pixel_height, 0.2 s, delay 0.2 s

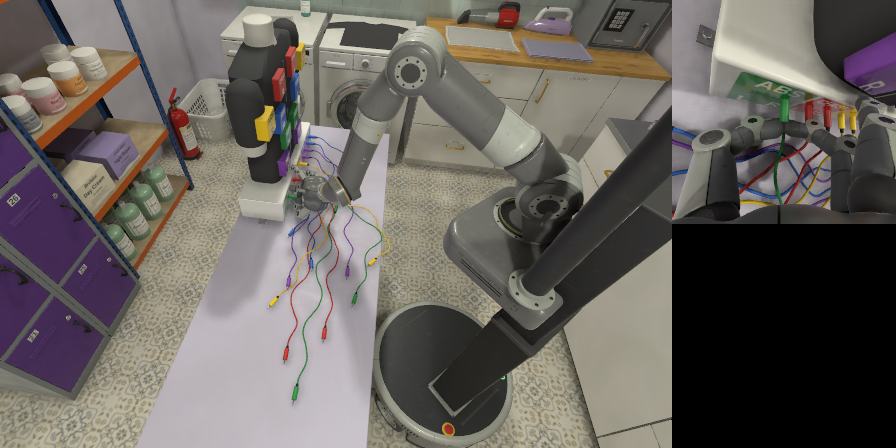R -105 849 832, -54 67 51, 12 -54 83, 0, tips 0 -13 156, 30 101 174, 0 10 158, -30 99 174. Base. Camera 887, 3 76 64, 100 -3 0

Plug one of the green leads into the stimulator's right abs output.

R297196041500500501501t500517490i500497501m500473482r500496503 B500500501
